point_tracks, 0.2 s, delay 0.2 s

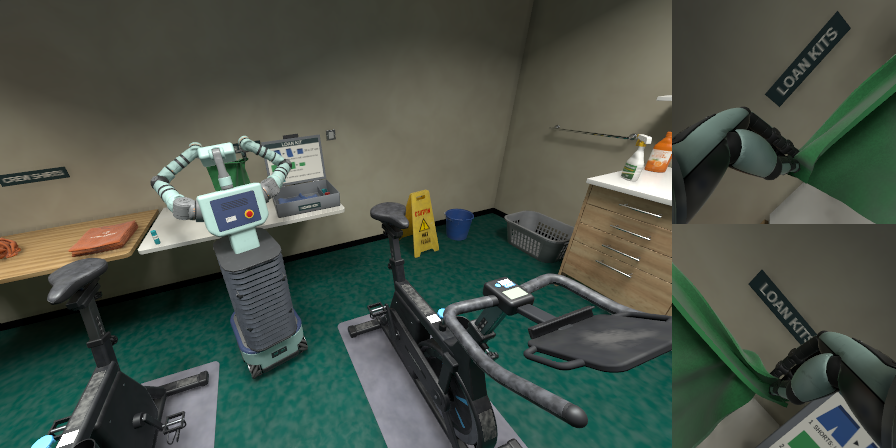R -639 -459 1960, -8 67 74, -41 -70 59, 0, tips 10 32 104, 18 44 105, 2 45 107. L -871 -410 1904, -2 65 76, 27 73 -63, 0, tips 11 -31 105, 19 -41 105, 2 -42 106. Base. Camera 822, -8 -89 -46
0: (240.7, 142.3, 1.871)
1: (244.0, 158.2, 1.954)
2: (243.4, 156.6, 1.966)
3: (0.010, 0.032, 0.104)
4: (0.018, 0.044, 0.105)
5: (0.002, 0.045, 0.107)
10: (200.9, 147.6, 1.813)
11: (206.9, 163.6, 1.898)
12: (206.9, 161.9, 1.910)
13: (0.011, -0.031, 0.105)
14: (0.019, -0.041, 0.105)
15: (0.002, -0.042, 0.106)
base: (0.000, 0.000, 0.000)

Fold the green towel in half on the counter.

0: (239.7, 135.8, 1.870)
1: (242.9, 150.9, 1.962)
2: (242.3, 149.1, 1.973)
3: (0.018, 0.066, 0.085)
4: (0.016, 0.024, 0.094)
5: (0.005, 0.029, 0.098)
10: (199.4, 140.8, 1.812)
11: (205.5, 156.0, 1.905)
12: (205.4, 154.0, 1.916)
13: (0.018, -0.067, 0.085)
14: (0.015, -0.018, 0.092)
15: (0.004, -0.030, 0.098)
